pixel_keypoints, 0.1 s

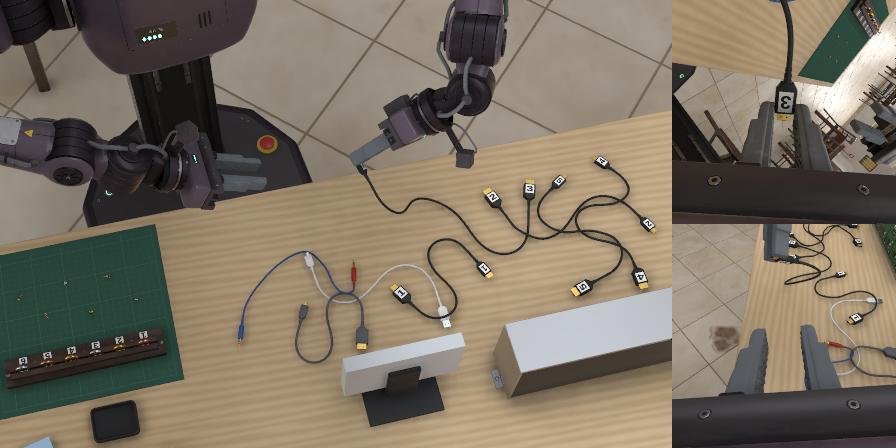R -123 -75 1688, 85 4 52, 30 79 -54, 26. L 39 -106 1743, -77 45 46, -41 21 -89, 15. Camera 1686, 2 -45 -89

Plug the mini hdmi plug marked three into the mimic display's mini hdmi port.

R355409509425396505434426503 L591330501522383496525379490
